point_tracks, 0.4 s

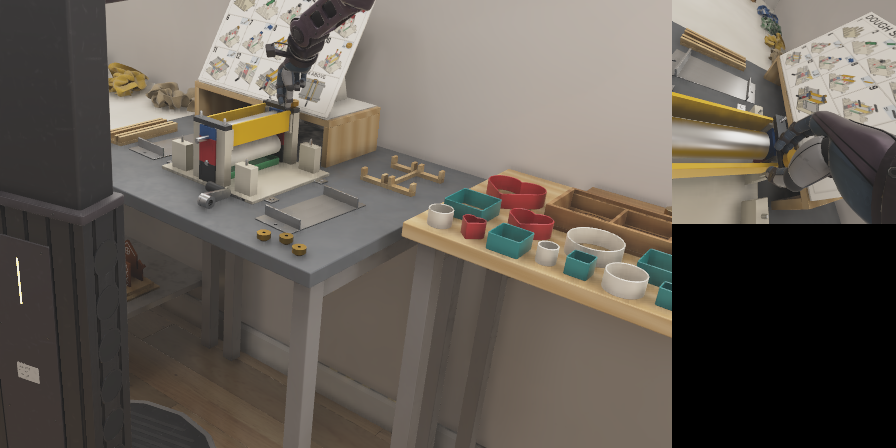R -108 -265 1663, -8 91 40, -31 -41 86, 25, tips 15 22 104, 20 57 105, 7 62 106, -8 33 56, -18 32 50. Base. Camera 1415, 8 -91 -40
0: (288.7, 45.5, 1.614)
1: (288.1, 103.9, 1.643)
2: (282.9, 98.2, 1.682)
3: (0.015, 0.022, 0.104)
4: (0.020, 0.057, 0.105)
5: (0.007, 0.062, 0.106)
6: (-0.008, 0.033, 0.056)
7: (-0.018, 0.032, 0.050)
base: (0.000, 0.000, 0.000)

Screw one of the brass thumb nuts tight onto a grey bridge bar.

0: (307.2, 45.1, 1.647)
1: (306.2, 102.1, 1.676)
2: (301.2, 97.1, 1.713)
3: (0.013, 0.021, 0.104)
5: (0.005, 0.055, 0.105)
6: (-0.008, 0.034, 0.055)
7: (-0.017, 0.033, 0.049)
base: (0.000, 0.000, -0.001)
